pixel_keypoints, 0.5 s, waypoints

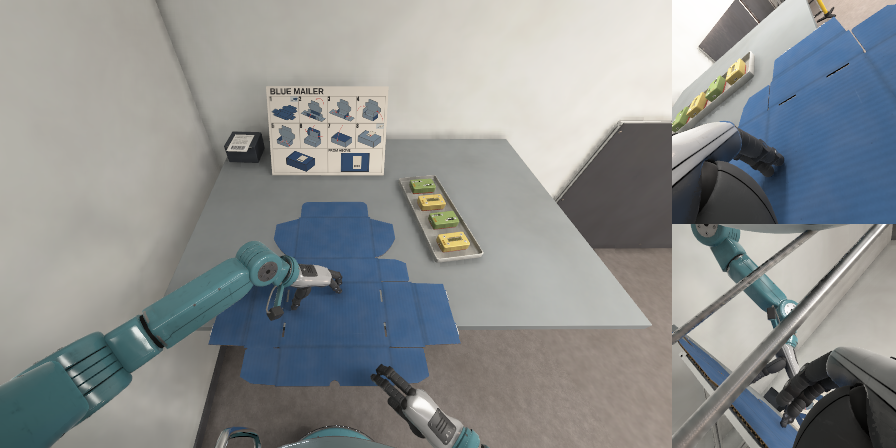R 100 332 543, -52 4 85, -45 -86 -24, 57, tips 15 11 124, 21 83 125, 4 83 125. L -48 182 678, -2 67 74, -91 31 -29, 96, tips 15 12 123, 21 -106 124, 4 -106 125. Base. Head 0 48. Camera 644, 0 -67 -75

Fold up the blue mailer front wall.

R584765561547741550530700544t500500500i500501500m500500500 L478574524459626521501599520t500500500i500499500m500498501 B500500500
